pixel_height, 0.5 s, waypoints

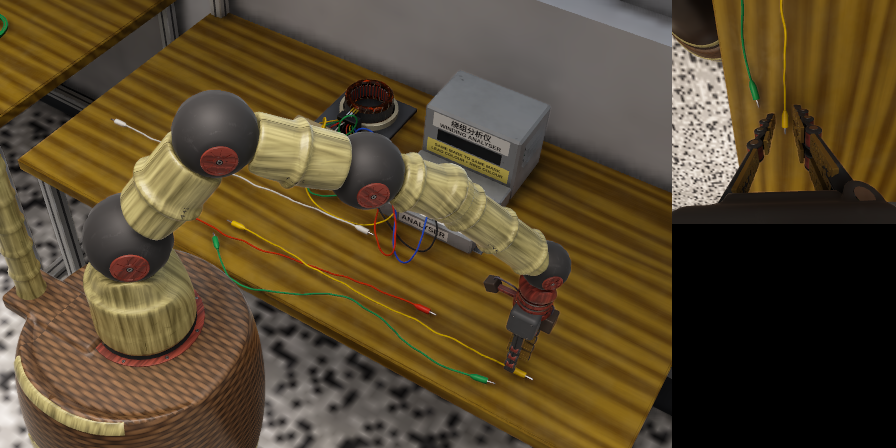R 350 1458 1020, -3 100 4, 53 -1 85, 28. Base. Camera 1511, 0 73 68, 100 -1 0

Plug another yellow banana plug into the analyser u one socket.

R514356049496499497500 B500500500
